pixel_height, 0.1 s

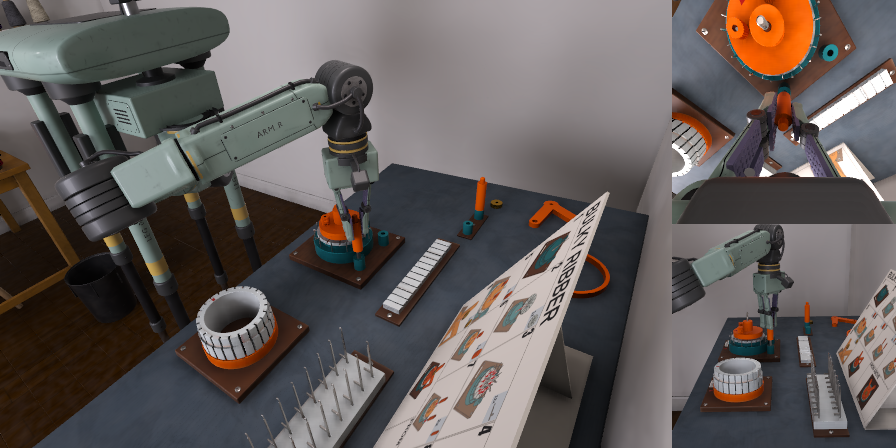R -10 400 591, -1 100 0, 98 1 18, 16. Base. Camera 516, -6 55 83, 99 11 0

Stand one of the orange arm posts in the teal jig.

R355226110500500500492 B500500500
